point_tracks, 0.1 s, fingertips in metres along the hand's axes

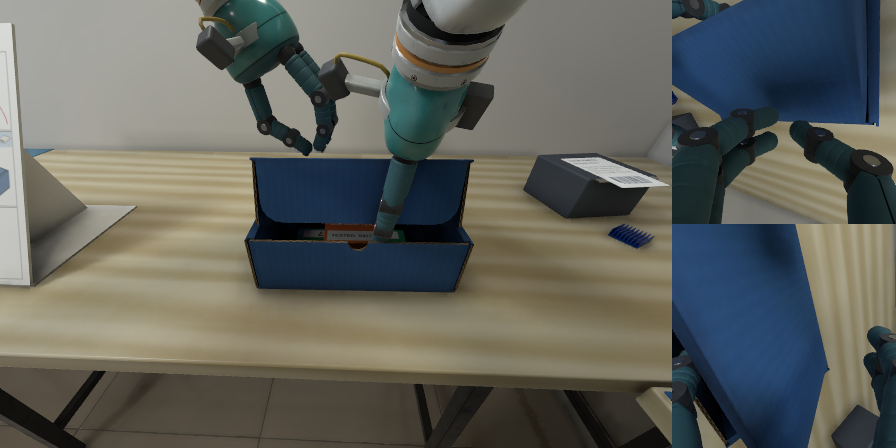R 68 -52 312, 1 39 92, 26 -89 37, 126, tips 0 -75 146, 12 74 147, -12 74 146. L -31 -106 330, 47 74 48, -84 21 50, 8, tips 0 13 145, 12 -12 146, -12 -12 146. Base. Head 0 34. Camera 1047, 0 -82 -57
0: (422.6, 93.5, 0.201)
1: (380.3, 234.7, 0.285)
2: (402.9, 131.6, 0.339)
3 thumb: (0.000, -0.075, 0.146)
4 index: (0.012, 0.074, 0.147)
5 middle: (-0.012, 0.074, 0.146)
10: (250.6, 34.6, 0.272)
11: (301.7, 142.5, 0.337)
12: (319.8, 134.1, 0.323)
13 thumb: (0.000, 0.013, 0.145)
14 index: (0.012, -0.012, 0.146)
15 middle: (-0.012, -0.012, 0.146)
base: (0.000, 0.000, 0.000)
head: (0.001, 0.601)

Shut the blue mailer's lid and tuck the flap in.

0: (422.1, 94.9, 0.202)
1: (380.1, 235.3, 0.286)
2: (402.8, 132.3, 0.340)
3 thumb: (0.000, -0.074, 0.146)
10: (243.9, 23.1, 0.256)
11: (292.6, 140.9, 0.324)
12: (311.7, 134.2, 0.308)
13 thumb: (0.000, 0.014, 0.145)
14 index: (0.012, -0.013, 0.147)
15 middle: (-0.012, -0.013, 0.146)
head: (0.004, 0.601)
